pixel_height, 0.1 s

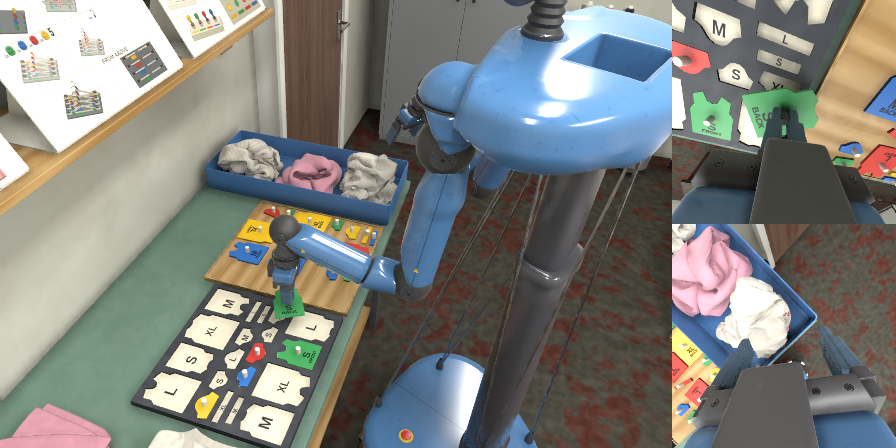R 238 878 1603, -26 91 34, 80 0 60, 94. L -100 1032 1006, 0 100 0, 17 0 99, 11. Base. Camera 1105, 2 62 79, 100 -2 0

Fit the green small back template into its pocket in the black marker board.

L272303074500539500489
